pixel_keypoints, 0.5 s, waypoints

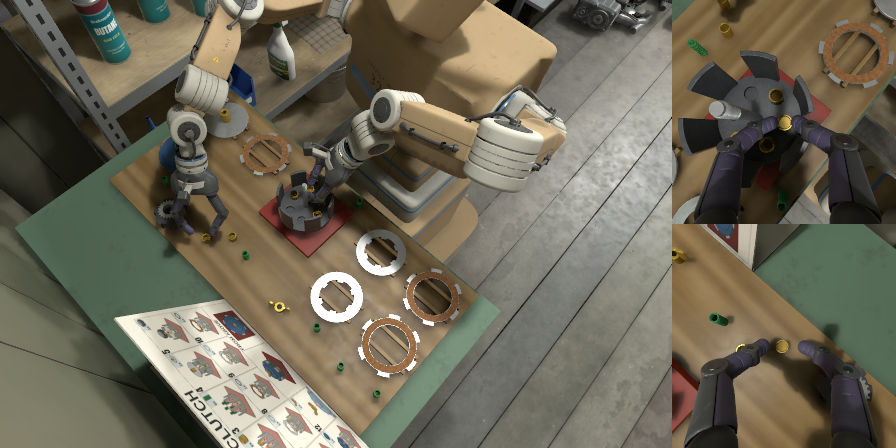R -287 11 999, -5 83 56, -100 -6 1, 33, tips 0 -25 146, 0 24 147. L -54 -79 1034, -52 37 77, 2 -90 44, 14, tips 0 16 146, 0 -14 147. Base. Camera 970, 2 -44 -90

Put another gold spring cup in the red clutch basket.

R358433500376508500354505500t500500500i500500500 L503409506475442503474453509t500493498i500511495 B500500500
